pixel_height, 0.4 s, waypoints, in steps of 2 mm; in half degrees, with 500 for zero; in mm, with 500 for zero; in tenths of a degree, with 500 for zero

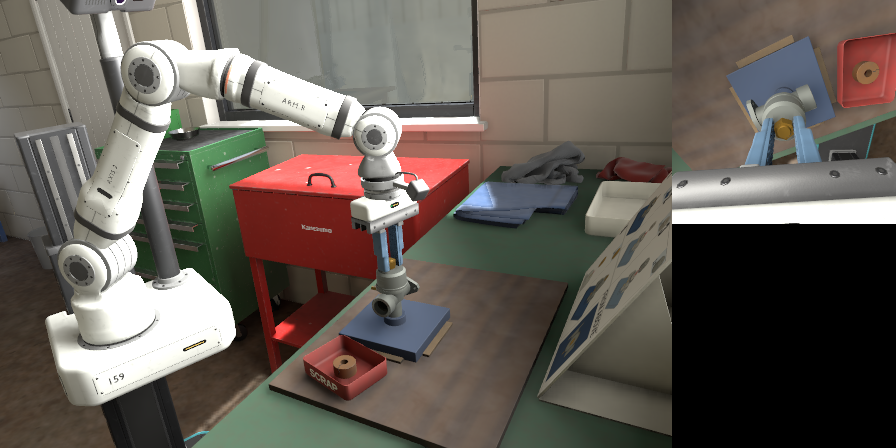R 48 377 797, 0 100 -1, -79 0 -62, 21. Base. Camera 1348, -4 35 94, 99 12 0

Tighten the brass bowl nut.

R389260486500511500480 B500500500
